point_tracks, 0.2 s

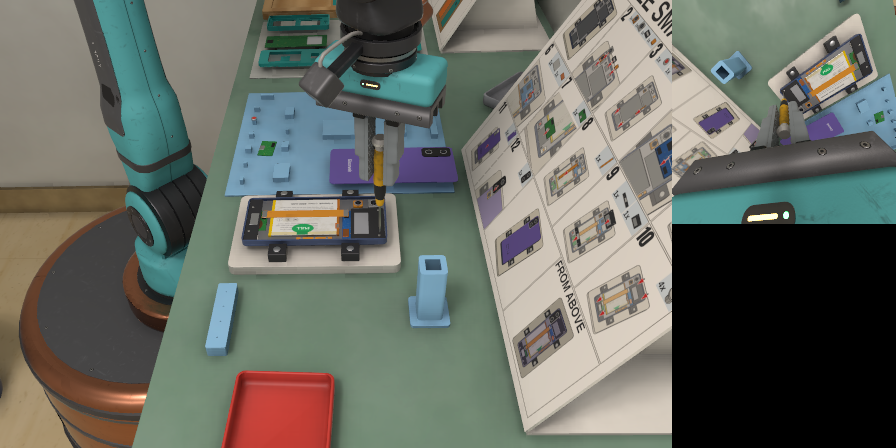R 43 -56 642, 3 75 66, -91 -25 33, 15. Camera 1364, -3 -75 -66
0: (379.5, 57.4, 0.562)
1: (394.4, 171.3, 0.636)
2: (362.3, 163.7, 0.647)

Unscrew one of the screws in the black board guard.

0: (376.5, 57.1, 0.563)
1: (381.4, 172.1, 0.636)
2: (371.3, 161.9, 0.649)
